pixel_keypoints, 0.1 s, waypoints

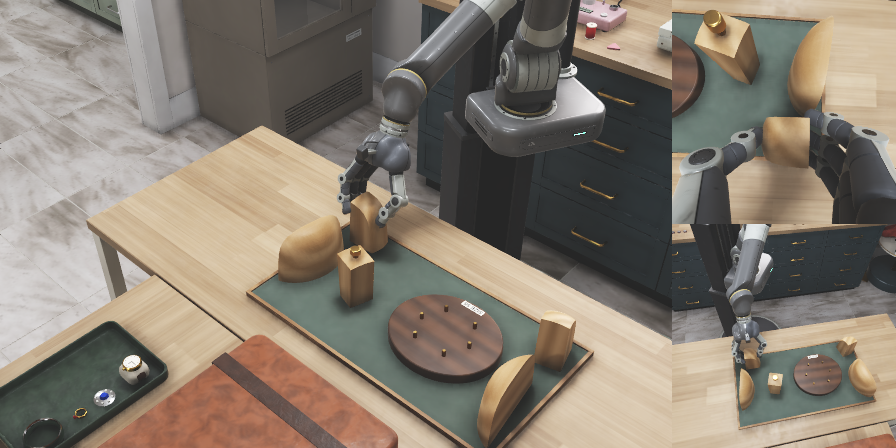R 71 -30 1771, -27 90 34, -72 -42 56, 50, tips 0 -38 176, 30 35 178, 0 36 178, -30 37 178. Base. Camera 1198, -3 -78 -62

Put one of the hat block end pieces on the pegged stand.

R577417441570507445549491441t500530489i500483496m500482496r500482496 B500500500
